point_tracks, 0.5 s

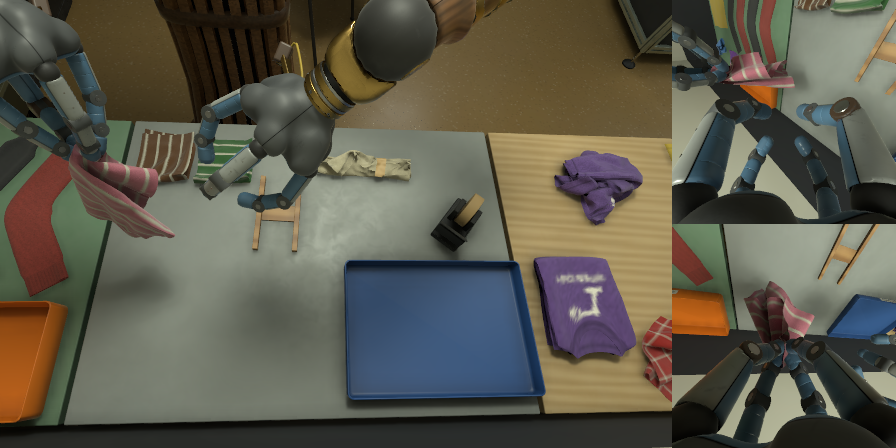R -345 -105 486, 12 71 70, 83 32 -46, 3, tips 0 -10 180, 13 2 182, 0 12 181, -10 -2 183. L -151 -68 505, -74 42 52, 28 -51 82, 56, tips 0 38 179, 38 0 179, 0 -38 179, -38 0 179. Base. Camera 800, 7 -37 -93
0: (15.8, 54.1, 0.402)
1: (76.9, 143.7, 0.492)
2: (85.2, 147.4, 0.481)
3: (0.000, -0.010, 0.180)
4: (0.013, 0.002, 0.182)
5: (0.000, 0.012, 0.181)
6: (-0.010, -0.002, 0.183)
10: (285.3, 127.1, 0.442)
11: (241.6, 164.9, 0.536)
12: (213.2, 186.4, 0.474)
13: (0.000, 0.038, 0.179)
14: (0.038, 0.000, 0.179)
15: (0.000, -0.038, 0.179)
16: (-0.038, 0.000, 0.179)
base: (0.000, 0.000, 0.000)

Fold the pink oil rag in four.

0: (-3.7, 50.9, 0.376)
1: (68.2, 133.1, 0.480)
2: (77.3, 138.3, 0.474)
3: (0.000, 0.018, 0.161)
4: (-0.028, 0.000, 0.150)
5: (0.000, -0.027, 0.151)
6: (0.033, 0.000, 0.151)
10: (300.6, 139.7, 0.500)
11: (250.6, 169.5, 0.583)
12: (230.0, 189.4, 0.519)
